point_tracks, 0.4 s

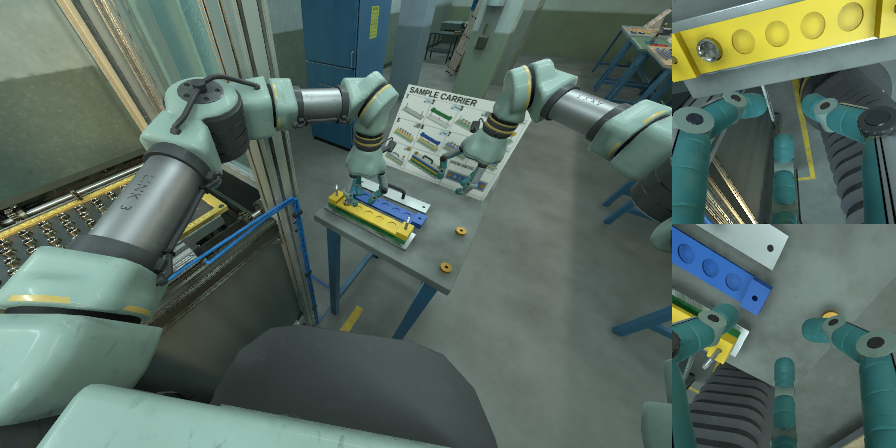R 331 -110 607, -12 61 78, 79 54 -30, 48, tips 0 -47 147, 21 12 146, -21 13 146. L 69 -71 596, 0 67 74, 95 24 -21, 33, tips 0 24 147, 21 -12 147, -21 -12 147. Base. Head 8 47. Camera 532, 0 -68 -74
0: (485.6, 142.8, 0.513)
1: (445.2, 176.3, 0.617)
2: (469.2, 188.5, 0.597)
3: (0.000, -0.047, 0.147)
4: (0.021, 0.012, 0.146)
5: (-0.021, 0.013, 0.146)
10: (365.4, 156.1, 0.507)
11: (370.5, 198.5, 0.590)
12: (351.3, 194.3, 0.602)
13: (0.000, 0.024, 0.147)
14: (0.021, -0.012, 0.147)
15: (-0.021, -0.012, 0.147)
base: (0.000, 0.000, 0.000)
head: (0.140, 0.821)

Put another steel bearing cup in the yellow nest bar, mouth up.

0: (484.9, 142.7, 0.514)
1: (444.7, 176.2, 0.618)
2: (468.6, 188.3, 0.597)
10: (328.0, 180.0, 0.424)
11: (340.6, 222.5, 0.513)
12: (317.5, 223.9, 0.510)
13: (0.000, 0.025, 0.147)
head: (0.138, 0.821)
